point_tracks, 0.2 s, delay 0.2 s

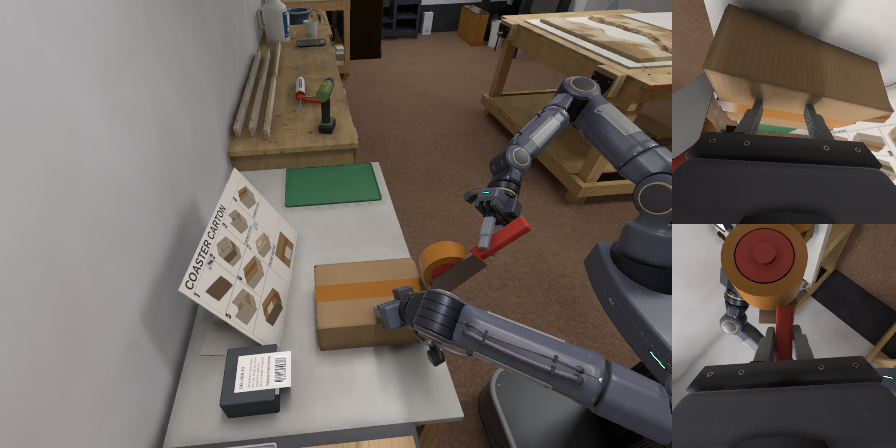R 333 51 725, -37 88 -31, 71 48 51, 24. L 127 187 754, -18 17 97, -95 24 -22, 59. Base. Camera 1591, -3 -74 -68
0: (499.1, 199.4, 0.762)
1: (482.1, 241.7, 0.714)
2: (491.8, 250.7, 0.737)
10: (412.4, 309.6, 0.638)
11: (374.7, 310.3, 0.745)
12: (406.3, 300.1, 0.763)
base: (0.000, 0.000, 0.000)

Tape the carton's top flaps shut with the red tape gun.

0: (491.9, 194.7, 0.751)
1: (477.3, 240.6, 0.711)
2: (482.4, 244.7, 0.721)
10: (411.5, 311.7, 0.645)
11: (374.7, 313.2, 0.753)
12: (406.1, 302.7, 0.770)
